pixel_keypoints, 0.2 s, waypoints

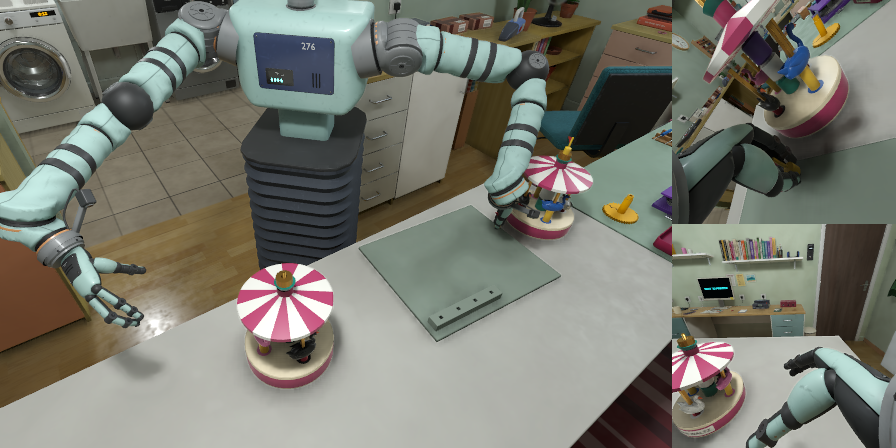R -323 112 649, 67 40 63, 27 66 -70, 81, tips 13 -11 103, 18 89 104, 3 90 106. L 433 -2 1060, -2 76 65, -49 56 -67, 8, tips 13 -29 104, 20 -50 106, 5 -49 105. Base. Camera 711, 2 -76 -65

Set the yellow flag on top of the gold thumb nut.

R221565500305568498300637503t500500500i500500500m499500500 L676432486661493489662486484t500494498i499505499m500502499 B500500500
